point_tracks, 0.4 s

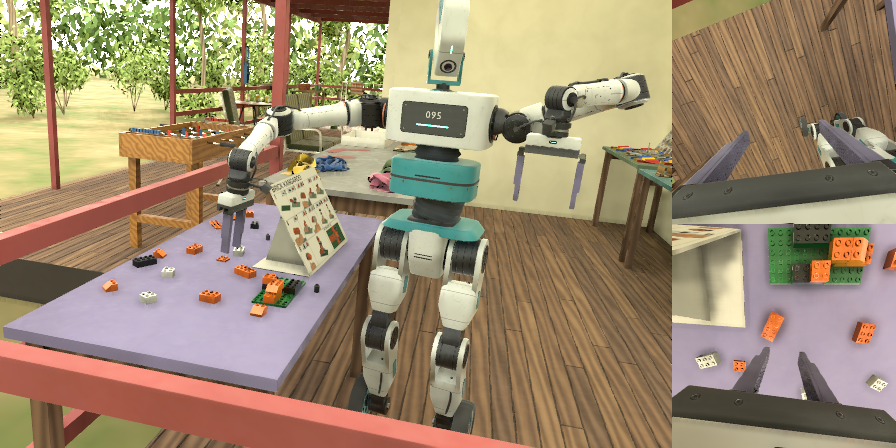R -307 64 1671, -17 94 30, -36 23 -90, 52. L 540 -63 1483, -7 96 26, -91 -17 38, 128. Base. Camera 618, 7 -96 -26
0: (234.7, 206.0, 1.635)
1: (236.5, 241.7, 1.704)
2: (223.3, 248.1, 1.638)
10: (550.5, 152.9, 1.451)
11: (513.4, 194.5, 1.511)
12: (573.1, 203.3, 1.455)
base: (0.000, 0.000, 0.000)

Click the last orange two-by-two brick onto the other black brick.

0: (210.5, 196.8, 1.712)
1: (215.3, 231.6, 1.780)
2: (199.2, 236.7, 1.719)
10: (550.5, 152.9, 1.452)
11: (513.4, 194.6, 1.511)
12: (573.1, 203.3, 1.455)
